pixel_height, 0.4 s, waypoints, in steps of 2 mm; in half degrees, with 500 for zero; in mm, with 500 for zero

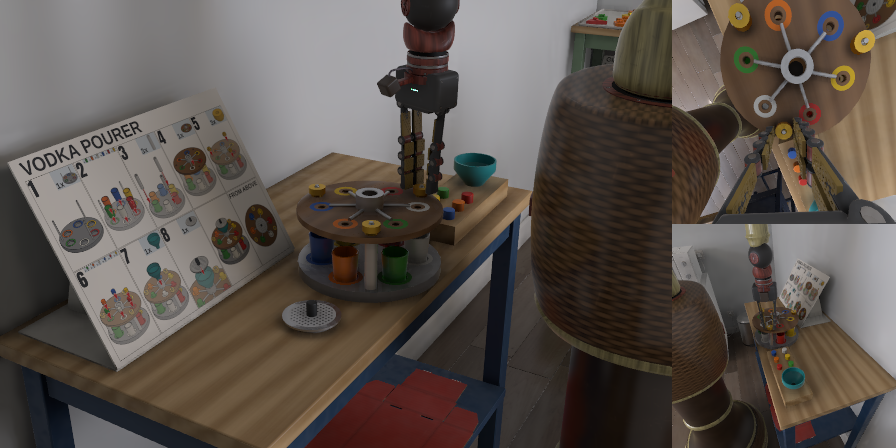R 137 490 1273, -1 100 0, -66 0 75, 30. Camera 1448, 0 41 91, 100 1 0

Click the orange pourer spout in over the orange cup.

R422174482500501500510
